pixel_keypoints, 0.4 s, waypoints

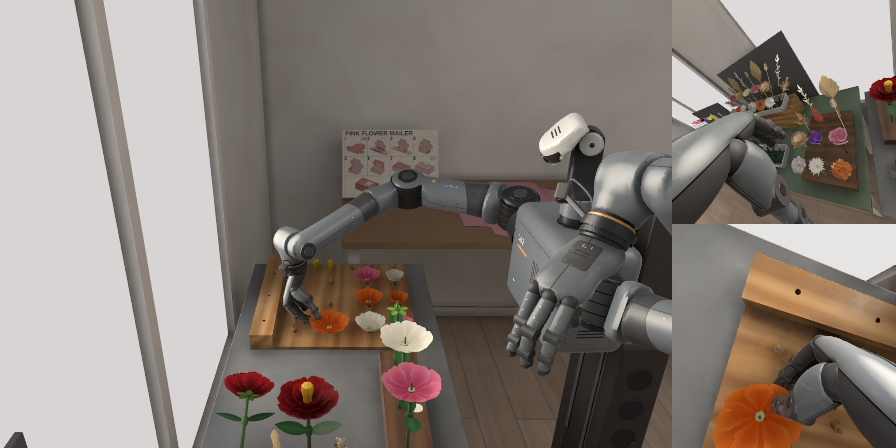R -62 253 1513, 68 74 3, -63 55 55, 7, tips 17 35 124, 24 58 125, 6 58 125, -13 40 66. L 276 144 727, 0 91 42, 80 -25 55, 96, tips 17 13 122, 29 -106 123, 6 -107 125, -18 -107 121. Base. Camera 910, -1 -91 -42

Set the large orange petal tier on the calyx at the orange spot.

R447589500478634502474639499t500507499i500494499m500495499r500500500 L724541501735640500682688501 B500500500
